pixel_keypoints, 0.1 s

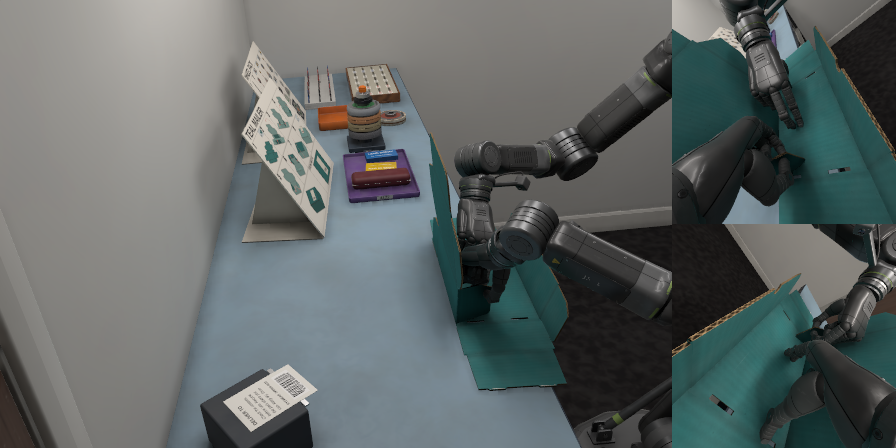R 269 91 1249, -21 88 42, 9 44 -89, 96, tips 15 -15 120, 23 109 123, 6 107 125, -10 40 67, -22 39 60. L 262 132 1120, -4 88 47, 32 45 -83, 0, tips 18 -37 105, 19 -51 108, 6 -46 61, -10 -42 56, -22 -42 50. Base. Camera 1617, -8 -87 -48

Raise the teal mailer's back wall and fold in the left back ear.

R651487495626543499640589500t503499500i502501499m501499502r500500500l500500500 L653534507649624506643615506t504477486i506522481m500501501r499500501l500500500
